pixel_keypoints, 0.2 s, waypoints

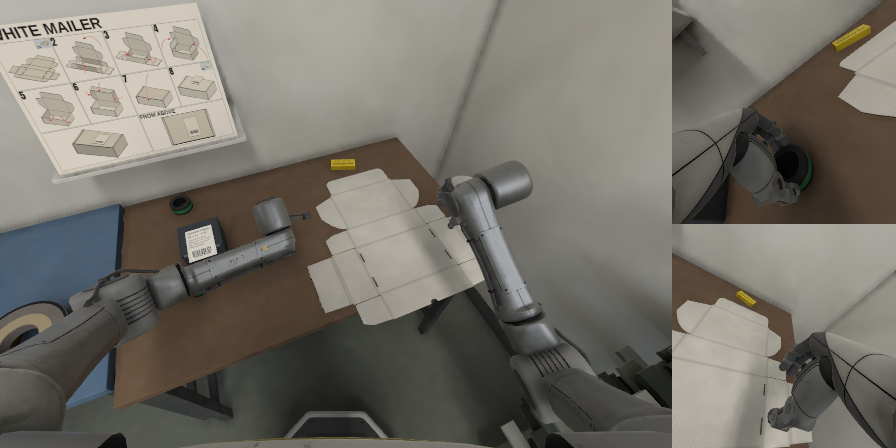R 290 -29 768, 0 62 78, 0 -78 62, 59, tips 13 14 134, 25 88 135, 6 89 135, -11 89 131. L -178 22 925, 0 61 79, 37 73 -57, 59, tips 13 -15 134, 25 -90 135, 6 -90 135, -11 -85 131. Base. Head 0 52. Camera 779, 0 -62 -78

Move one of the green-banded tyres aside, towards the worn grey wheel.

R624431501613501497606463504t500500500i500500500m500500500r500500500 L436471499446525496440494502t500501500i500499500m500499500r500500500 E500500
